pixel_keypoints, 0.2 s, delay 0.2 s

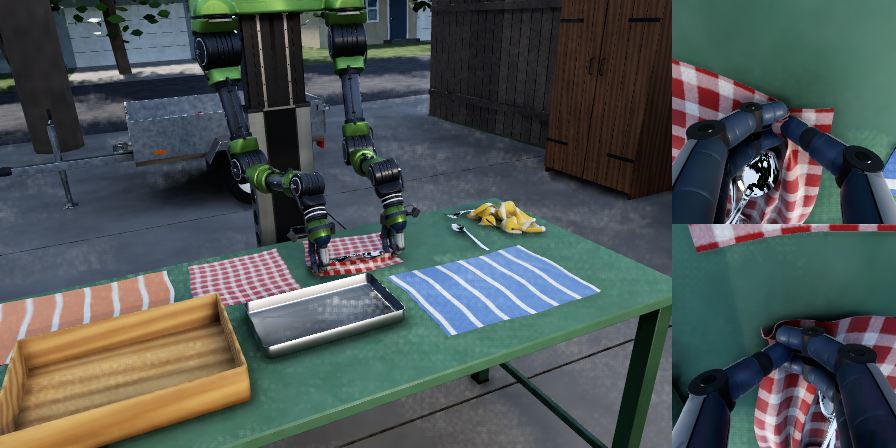R -42 126 1407, 4 91 41, -38 -36 85, 0, tips 0 -2 141, 12 3 144, -12 3 144. L 167 84 1481, 2 89 45, 38 41 -83, 0, tips 0 6 143, 12 -6 145, -12 -7 145. Base. Camera 673, -5 -92 -39

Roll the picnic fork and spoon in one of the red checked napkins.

R481499502485560498483556499t500511494i500491496m500491496 L555477502556536497553533497t500491495i500507497m500507497 B500500500
